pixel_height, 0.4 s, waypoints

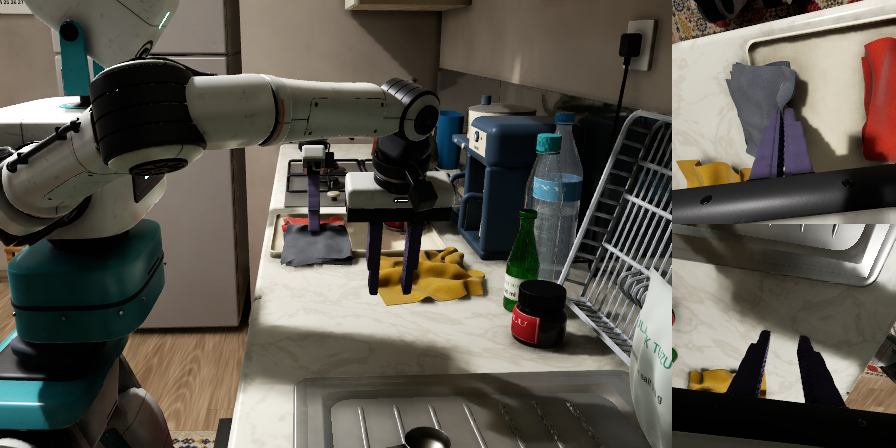R 76 324 789, -2 95 31, -100 0 -6, 34. L -46 389 1271, 2 95 -30, -5 30 95, 3. Base. Camera 446, 0 29 96, 100 0 0

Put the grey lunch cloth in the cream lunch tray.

R389282122 L313223051505500500497 B500500500
